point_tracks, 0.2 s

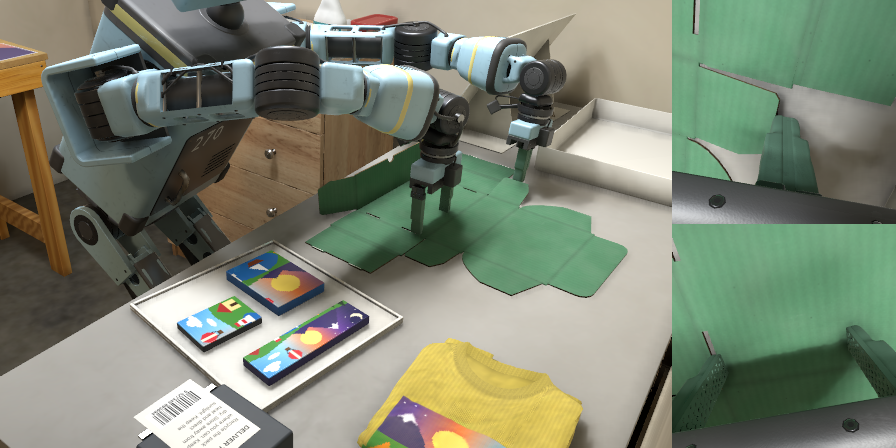R 182 -16 1206, -2 87 49, 59 -38 71, 99. L 389 -103 1344, -11 91 41, 63 -26 74, 0. Base. Camera 591, 3 -87 -49
0: (436.6, 156.6, 1.147)
1: (414.6, 226.9, 1.164)
2: (445.0, 203.4, 1.248)
10: (531.6, 119.7, 1.294)
11: (520.3, 173.7, 1.351)
12: (516.4, 175.6, 1.336)
base: (0.000, 0.000, 0.000)

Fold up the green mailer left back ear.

0: (435.2, 164.9, 1.154)
1: (413.4, 234.7, 1.172)
2: (443.5, 210.0, 1.257)
10: (533.8, 111.8, 1.282)
11: (520.0, 167.7, 1.332)
12: (516.2, 168.8, 1.316)
